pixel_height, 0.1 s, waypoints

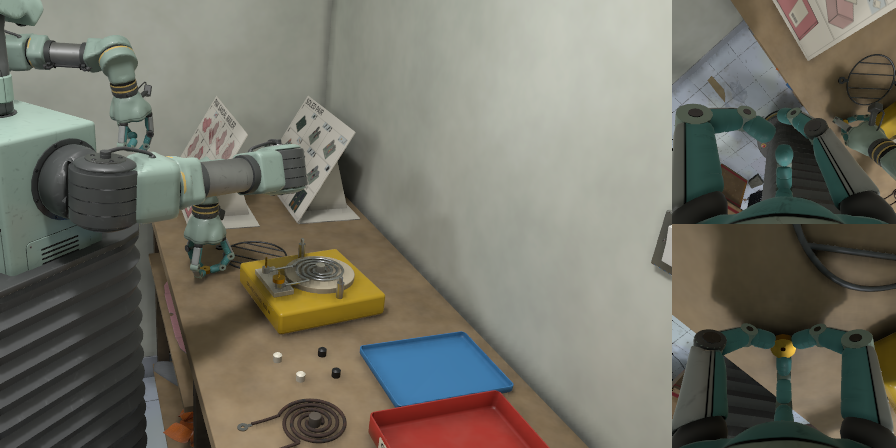R -248 750 1379, 0 100 0, 74 0 -67, 21, tips 0 -19 132, 16 9 132, -15 9 132. L -436 518 1555, 13 97 22, 95 -18 23, 10, tips 0 -1 147, 16 -9 108, -17 -9 108. Base. Camera 756, 3 40 92, 100 -8 0

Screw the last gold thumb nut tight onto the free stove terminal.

R216261045500449500485t500506497i491495494m509495494 L140148238500500500501t500500500i500500501m500500500 B500500500
